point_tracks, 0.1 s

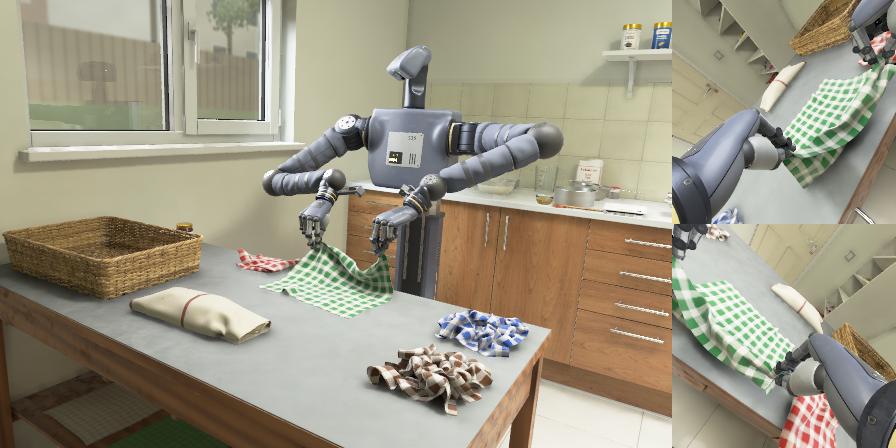R -60 62 1501, -11 99 8, -45 3 -89, 0, tips 13 40 125, 24 48 125, 6 50 125, -10 43 56, -22 42 51. L 116 73 1337, -23 97 11, 87 15 46, 0, tips 14 -45 124, 24 -48 125, 6 -51 125, -10 -43 56, -22 -42 51. Base. Camera 463, 4 -98 -21
0: (318.8, 203.5, 1.491)
1: (316.2, 243.7, 1.510)
2: (312.9, 244.1, 1.492)
3: (0.013, 0.040, 0.125)
4: (0.024, 0.048, 0.125)
5: (0.006, 0.050, 0.125)
6: (-0.010, 0.043, 0.056)
7: (-0.022, 0.042, 0.051)
10: (390.0, 206.3, 1.324)
11: (382.1, 251.1, 1.342)
12: (375.8, 250.1, 1.333)
13: (0.014, -0.045, 0.124)
14: (0.024, -0.048, 0.125)
15: (0.006, -0.051, 0.125)
16: (-0.010, -0.043, 0.056)
17: (-0.022, -0.042, 0.051)
base: (0.000, 0.000, 0.000)

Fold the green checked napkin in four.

0: (319.9, 206.5, 1.500)
1: (317.1, 246.5, 1.518)
2: (313.8, 246.9, 1.499)
3: (0.020, 0.080, 0.102)
4: (0.017, 0.029, 0.115)
5: (0.004, 0.032, 0.114)
7: (-0.021, 0.041, 0.051)
10: (392.4, 210.3, 1.338)
11: (384.1, 254.6, 1.355)
12: (377.8, 253.5, 1.345)
13: (0.021, -0.082, 0.101)
14: (0.017, -0.030, 0.116)
15: (0.004, -0.032, 0.113)
16: (-0.011, -0.043, 0.056)
17: (-0.021, -0.041, 0.051)
